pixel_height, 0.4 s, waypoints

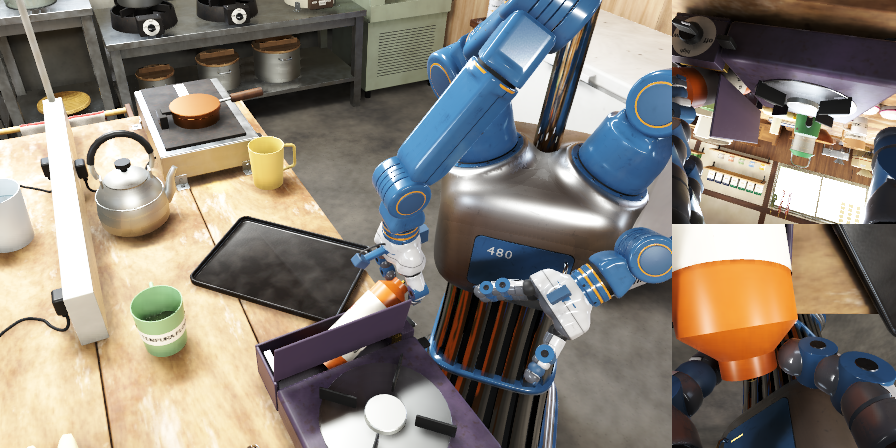R 120 678 731, 9 98 19, -42 -14 89, 55, tips 0 -51 116, 17 6 110, -15 48 117. L 273 648 576, -81 57 -14, 36 28 -89, 115, tips 0 72 115, 15 -71 117, -15 -71 117. Camera 819, 1 61 79, 100 -1 0

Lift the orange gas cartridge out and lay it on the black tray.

R396276148485491473527t500496500i498541508m500504500 L510328171t500500500i500500500m500500500
